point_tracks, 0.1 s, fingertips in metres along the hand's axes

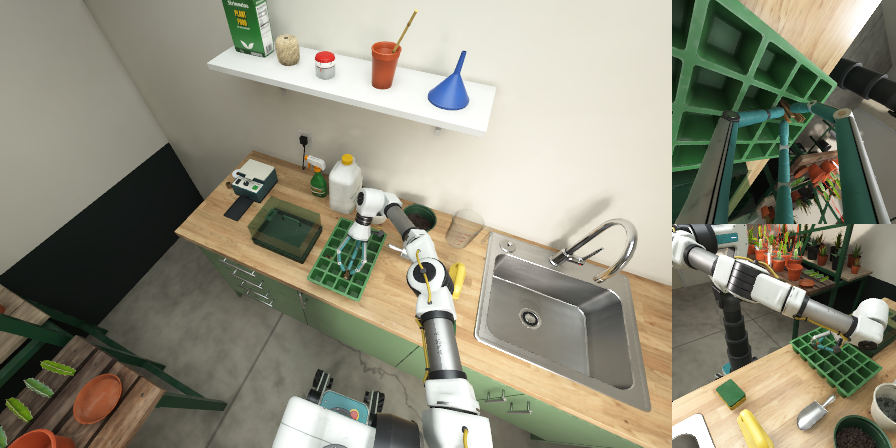R 49 174 1061, -23 89 39, -35 30 -89, 15, tips 0 -6 199, 16 8 200, -15 9 199. Base. Camera 1943, 0 -58 -82
0: (355.7, 241.2, 1.014)
1: (349.0, 265.9, 1.077)
2: (346.2, 269.9, 1.046)
3 thumb: (0.000, -0.006, 0.199)
4 index: (0.016, 0.008, 0.200)
5 middle: (-0.015, 0.009, 0.199)
base: (0.000, 0.000, 0.000)

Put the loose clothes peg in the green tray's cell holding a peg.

0: (356.0, 239.4, 1.008)
1: (349.2, 264.4, 1.071)
2: (346.5, 268.3, 1.040)
